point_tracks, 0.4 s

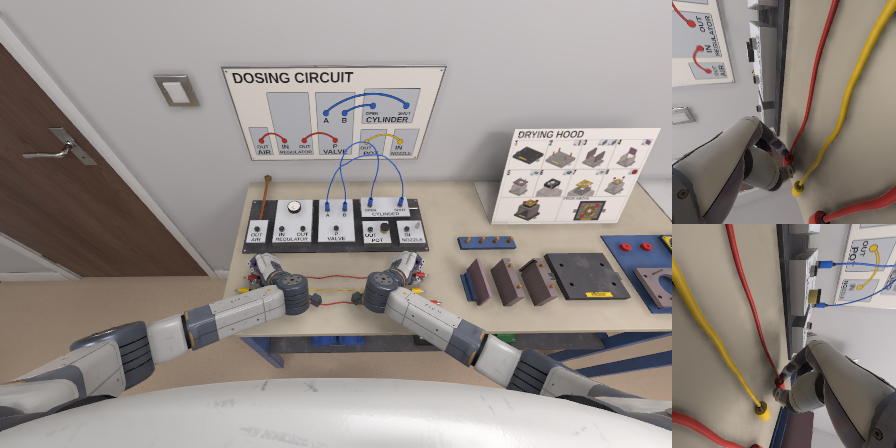R 237 146 798, 76 37 53, -1 -82 57, 2, tips 15 35 124, 16 60 126, 7 44 65, -9 41 57, -21 40 52. L -235 152 795, -76 38 53, 1 82 -57, 2, tips 15 -34 124, 16 -58 125, 7 -44 65, -10 -41 58, -22 -41 52. Base. Head 0 55. Camera 754, 0 -57 -82
0: (389.7, 261.5, 0.734)
1: (417.7, 277.2, 0.791)
2: (416.3, 270.2, 0.804)
3: (0.015, 0.035, 0.124)
4: (0.016, 0.060, 0.126)
5: (0.007, 0.044, 0.065)
6: (-0.009, 0.041, 0.057)
7: (-0.021, 0.040, 0.052)
10: (280.8, 263.4, 0.731)
11: (252.7, 279.5, 0.788)
12: (253.9, 272.3, 0.801)
13: (0.015, -0.034, 0.124)
14: (0.016, -0.058, 0.125)
15: (0.007, -0.044, 0.065)
16: (-0.010, -0.041, 0.058)
17: (-0.022, -0.041, 0.052)
base: (0.000, 0.000, 0.000)
head: (0.000, 0.959)

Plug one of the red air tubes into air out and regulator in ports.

0: (393.6, 249.8, 0.694)
1: (416.5, 269.5, 0.762)
2: (415.3, 263.0, 0.774)
3: (0.015, 0.041, 0.122)
4: (0.017, 0.055, 0.125)
5: (0.007, 0.044, 0.066)
6: (-0.010, 0.042, 0.058)
7: (-0.021, 0.041, 0.052)
10: (271.8, 252.0, 0.692)
11: (249.1, 271.7, 0.760)
12: (249.9, 265.0, 0.771)
13: (0.016, -0.039, 0.123)
14: (0.017, -0.054, 0.125)
15: (0.007, -0.044, 0.066)
16: (-0.010, -0.043, 0.057)
17: (-0.022, -0.041, 0.053)
